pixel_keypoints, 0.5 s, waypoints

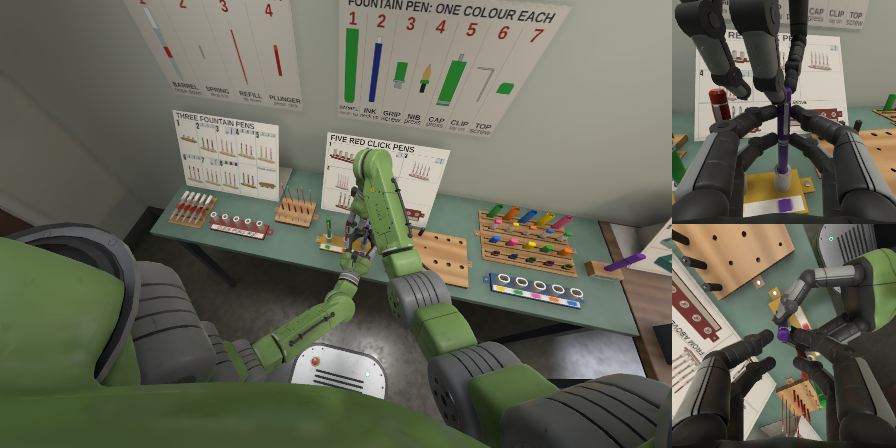R 87 -5 810, 0 52 86, -65 65 -39, 21, tips 18 -19 146, 18 19 146, -18 18 147, -18 -18 147. L 100 34 842, 36 -79 50, 93 31 -19, 11, tips 19 13 146, 18 -14 146, -18 -14 146, -18 13 146. Base. Camera 840, 0 -52 -86

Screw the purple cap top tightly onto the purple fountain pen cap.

R529471486523496491528512486t500500500i500499500m500500500r500500499 L517560500532515501526513499t500494498i500509497m500508497r500491497 B500500500
